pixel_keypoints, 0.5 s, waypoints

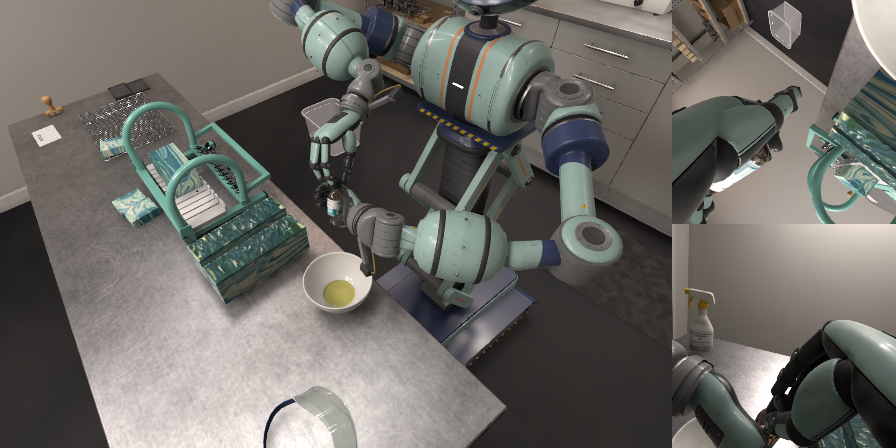R 2 -91 811, 4 97 25, -82 17 -54, 15, tips 16 31 124, 21 62 126, 4 61 125, -13 55 122. L -59 -38 859, -95 -14 29, -32 42 -85, 0, tips 65 -96 80, 23 -77 104, 5 -79 109, -13 -75 104. Camera 775, -7 -68 -73

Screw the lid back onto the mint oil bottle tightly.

R493339500501430496492431505t501519493i499487496m500493497r500501500 L529484500t499500500i500496501m500495502r500498501
